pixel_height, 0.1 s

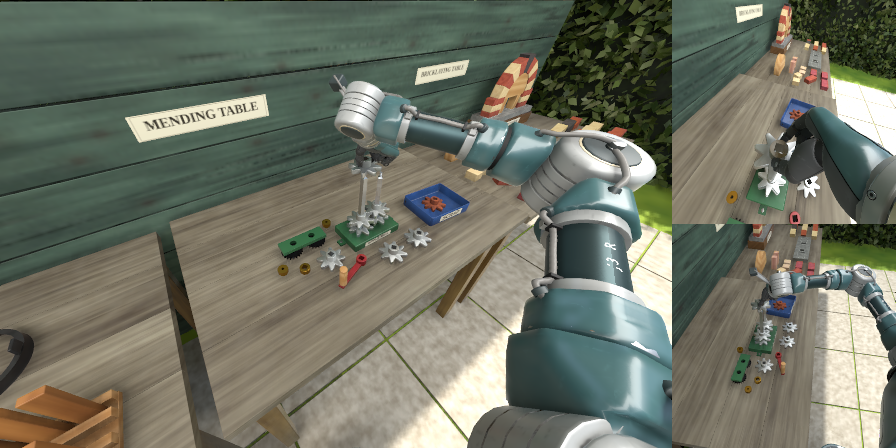R 79 301 570, -22 89 40, 86 -2 51, 13, tips 16 26 124, 16 65 125, 7 45 63, -10 43 56, -22 42 51. Base. Head -23 42. Camera 575, 0 68 74, 100 0 0

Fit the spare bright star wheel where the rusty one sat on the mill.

R366164260501499500487t504533486i506467485m500500500r500500500l500500500 B500500500
